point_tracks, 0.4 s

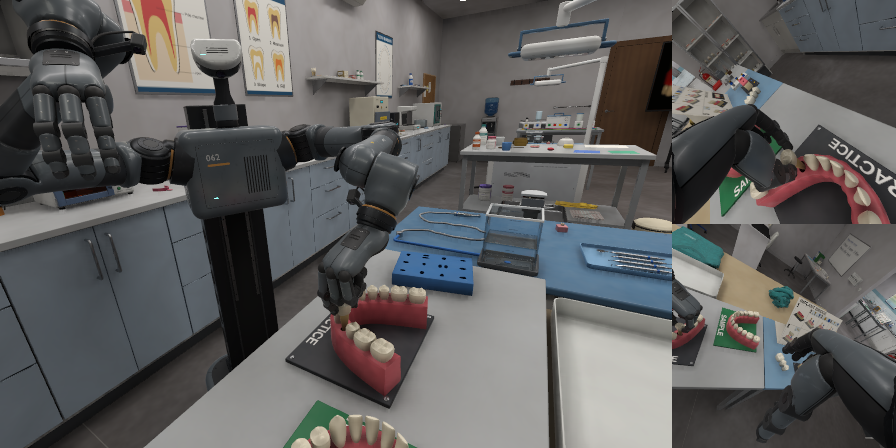R -298 -83 409, 4 94 34, 49 27 -83, 96, tips 17 -13 122, 29 106 123, 6 107 125, -18 107 121. L 13 134 526, 4 94 33, 73 -25 63, 9, tips 16 -27 123, 25 -61 125, 6 -45 63, -13 -42 57. Base. Camera 410, -5 -94 -33
0: (73.2, 53.8, 0.369)
1: (107.7, 154.1, 0.457)
2: (97.5, 163.5, 0.361)
3: (0.017, -0.013, 0.122)
4: (0.029, 0.106, 0.123)
5: (0.006, 0.107, 0.125)
6: (-0.018, 0.107, 0.121)
10: (340.5, 236.4, 0.487)
11: (349.2, 300.0, 0.536)
12: (336.5, 307.4, 0.517)
13: (0.016, -0.027, 0.123)
14: (0.025, -0.061, 0.125)
15: (0.006, -0.045, 0.063)
16: (-0.013, -0.042, 0.057)
base: (0.000, 0.000, 0.000)

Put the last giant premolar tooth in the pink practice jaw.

0: (73.4, 53.7, 0.369)
1: (107.8, 154.1, 0.457)
2: (97.6, 163.4, 0.361)
10: (341.2, 250.1, 0.494)
11: (347.7, 312.9, 0.540)
12: (339.2, 318.1, 0.527)
13: (0.018, -0.037, 0.121)
14: (0.024, -0.051, 0.122)
